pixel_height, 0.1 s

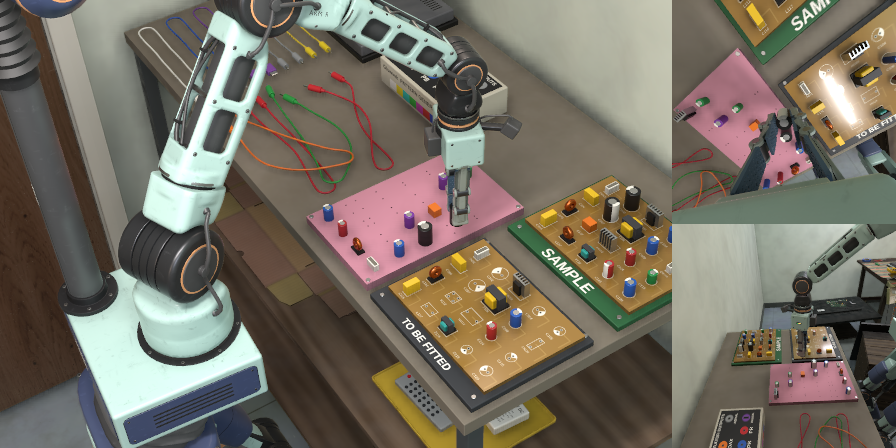R 106 1236 1348, -1 100 1, 16 1 -99, 23. Camera 1312, -5 68 73, 100 7 0

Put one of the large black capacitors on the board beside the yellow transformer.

R464223076499552500490
